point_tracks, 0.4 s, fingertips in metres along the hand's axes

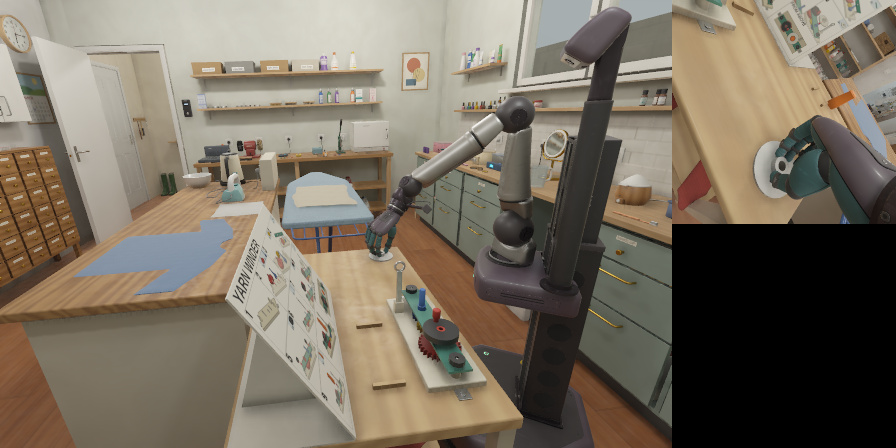R 153 92 1064, -5 90 44, -80 23 -55, 20, tips 15 27 125, 21 61 125, 4 64 126, -13 60 121, -28 62 109. Base. Camera 469, -4 -94 -33
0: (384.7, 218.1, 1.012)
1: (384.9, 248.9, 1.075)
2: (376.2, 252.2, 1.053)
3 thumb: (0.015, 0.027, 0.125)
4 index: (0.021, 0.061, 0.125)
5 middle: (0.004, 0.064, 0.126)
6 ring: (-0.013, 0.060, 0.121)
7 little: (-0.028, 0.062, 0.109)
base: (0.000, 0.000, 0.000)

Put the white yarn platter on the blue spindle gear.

0: (384.4, 218.5, 1.012)
1: (382.7, 250.0, 1.070)
2: (377.9, 251.8, 1.058)
3 thumb: (0.016, 0.044, 0.120)
4 index: (0.020, 0.056, 0.124)
5 middle: (0.005, 0.056, 0.124)
6 ring: (-0.013, 0.057, 0.121)
7 little: (-0.028, 0.059, 0.109)
